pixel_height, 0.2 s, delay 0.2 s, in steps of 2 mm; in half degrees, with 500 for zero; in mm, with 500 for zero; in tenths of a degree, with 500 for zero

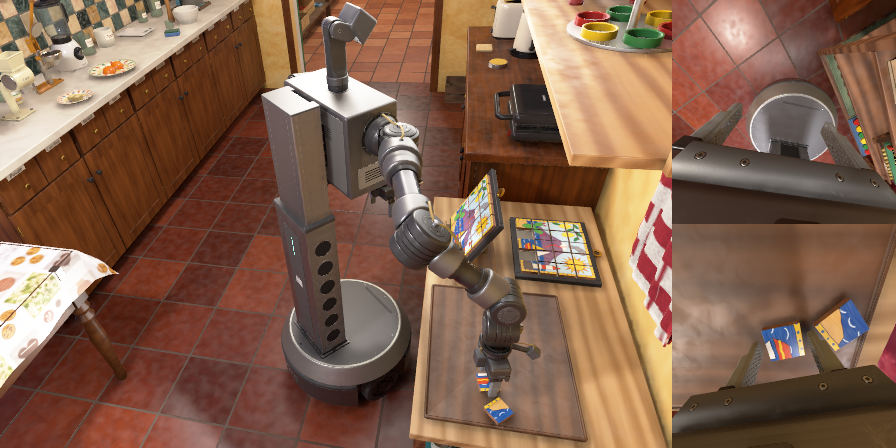R 310 1076 679, 0 100 0, 1 0 -100, 63. L 107 1182 1566, 0 100 0, 55 0 -84, 110. Base. Camera 1826, -5 63 78, 100 7 0

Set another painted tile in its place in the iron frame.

R488379374500500500481 L381206322 B500500500
